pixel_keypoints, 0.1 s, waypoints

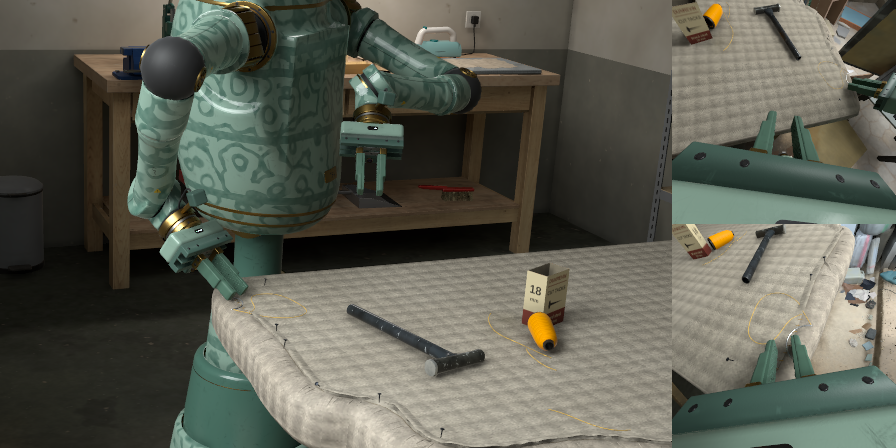R -163 103 1783, 65 71 -27, -56 21 -80, 21. L 59 -65 1949, -4 87 -48, -100 -6 -2, 22. Camera 705, 6 -96 -28

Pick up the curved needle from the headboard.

R352518500407594500391604500 L536358500523441499547443499
